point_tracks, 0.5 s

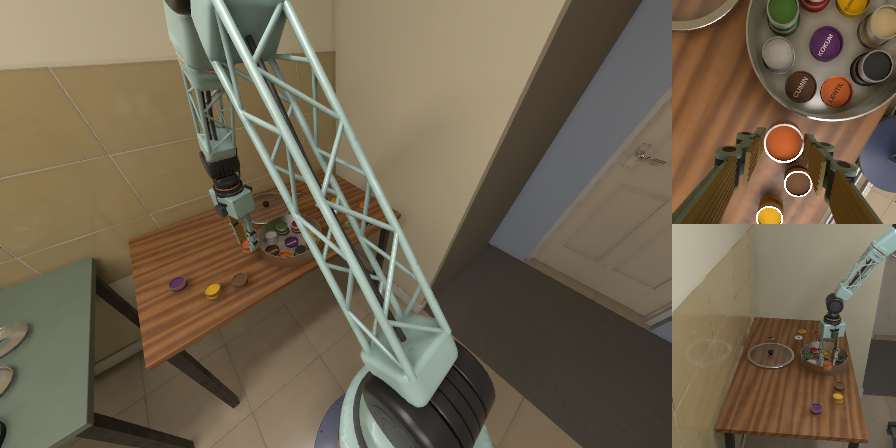R -354 69 893, -2 75 66, 84 37 -40, 56. Base. Camera 769, 0 -76 -65
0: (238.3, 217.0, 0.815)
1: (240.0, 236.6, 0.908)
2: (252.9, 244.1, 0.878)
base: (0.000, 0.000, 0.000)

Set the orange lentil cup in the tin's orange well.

0: (269.3, 214.0, 0.828)
1: (269.8, 234.5, 0.919)
2: (280.3, 240.0, 0.895)
